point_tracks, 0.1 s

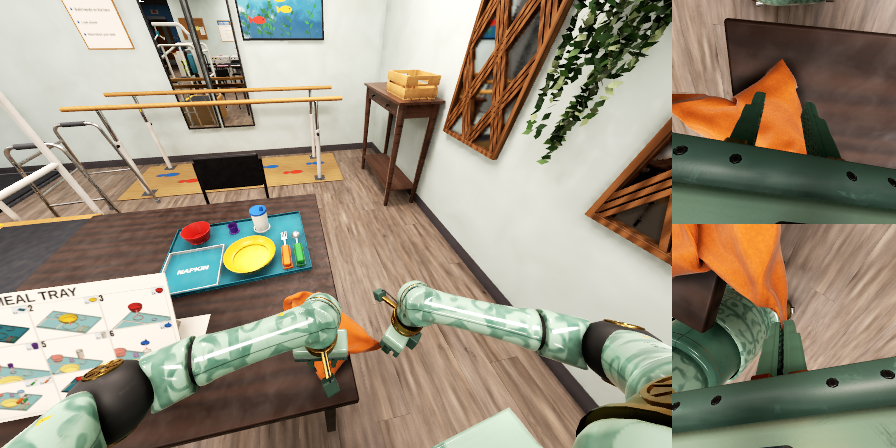R 138 328 599, -19 78 60, 60 -39 70, 2. L -32 331 537, 0 76 65, -100 2 -3, 40. Base. Head -18 40. Camera 677, 0 -77 -64
0: (402.9, 322.9, 0.527)
1: (384.5, 349.0, 0.591)
2: (388.2, 342.6, 0.607)
10: (319.6, 339.5, 0.460)
11: (309.1, 361.4, 0.536)
12: (334.2, 360.3, 0.538)
base: (0.000, 0.000, 0.000)
head: (-0.318, 0.698)

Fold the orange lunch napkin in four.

0: (403.5, 322.8, 0.527)
1: (384.5, 349.1, 0.591)
2: (388.4, 342.2, 0.607)
10: (322.5, 340.2, 0.458)
11: (311.5, 362.5, 0.534)
12: (336.7, 360.7, 0.537)
